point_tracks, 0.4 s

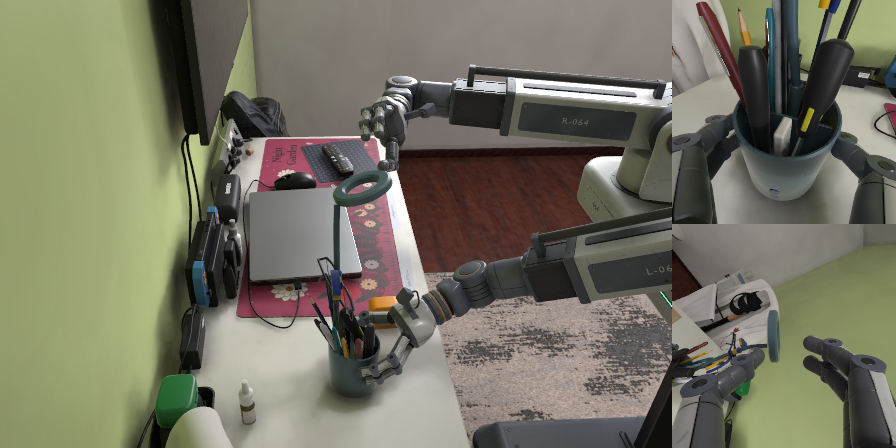R 69 -123 967, -24 53 -81, -32 -83 -45, 40, tips 0 -29 146, 12 28 147, -12 28 147. L 35 225 1022, -87 48 -10, -38 -51 77, 81, tips 0 51 146, 12 -47 147, -12 -47 147. Camera 820, 0 -83 -56
0: (389.4, 119.6, 1.064)
1: (382.5, 163.9, 0.980)
2: (371.9, 131.5, 0.953)
3: (0.000, -0.029, 0.146)
4: (0.012, 0.028, 0.147)
5: (-0.012, 0.028, 0.147)
10: (414.8, 318.4, 1.034)
11: (344.0, 333.9, 1.060)
12: (367.6, 373.8, 0.983)
13: (0.000, 0.051, 0.146)
14: (0.012, -0.047, 0.147)
15: (-0.012, -0.047, 0.147)

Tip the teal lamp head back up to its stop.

0: (389.3, 119.6, 1.064)
1: (382.5, 164.0, 0.980)
2: (371.8, 131.4, 0.953)
10: (415.4, 313.0, 1.026)
11: (345.8, 331.5, 1.047)
12: (366.0, 365.4, 0.981)
13: (0.000, 0.021, 0.142)
14: (0.012, -0.023, 0.144)
15: (-0.012, -0.025, 0.144)
